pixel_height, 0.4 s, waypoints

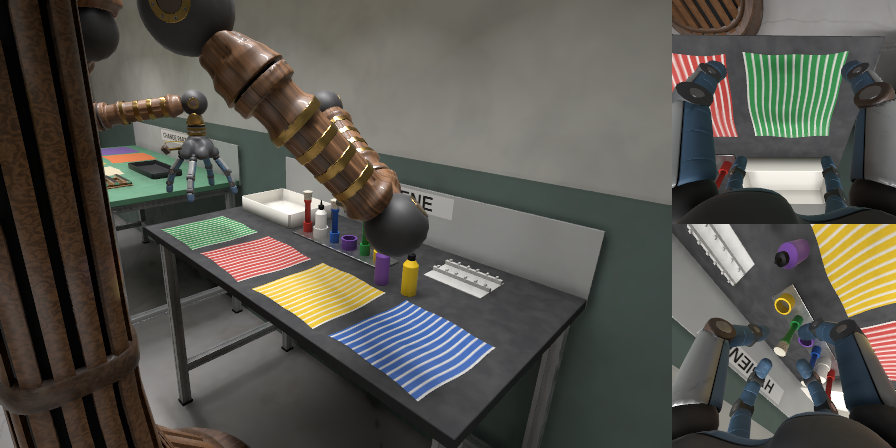R 76 310 1105, 35 88 33, -80 10 59, 62, tips 0 -41 179, 41 0 179, 0 41 179, -40 0 179. L -450 360 1361, 0 100 0, -100 0 1, 195, tips 0 110 179, 110 0 179, 0 -110 179, -110 0 179. Base. Camera 529, 1 33 94, 100 -2 0

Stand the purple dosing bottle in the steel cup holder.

R375207207497544530501t500500500i500500500m500500500r500500500 L201188169500500500500 B500500500
